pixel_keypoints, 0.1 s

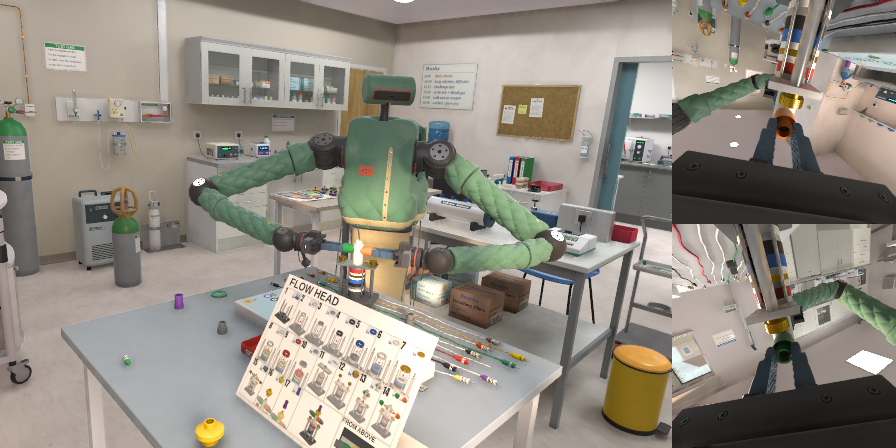R 16 80 1658, 95 12 -30, 32 -21 93, 19. L 134 94 1620, -95 -12 30, -32 21 -93, 20. Base. Camera 642, 5 -97 -23

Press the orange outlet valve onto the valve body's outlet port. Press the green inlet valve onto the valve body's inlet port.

R471526500501536495506530504 L574548500536544496540537505 B500500500
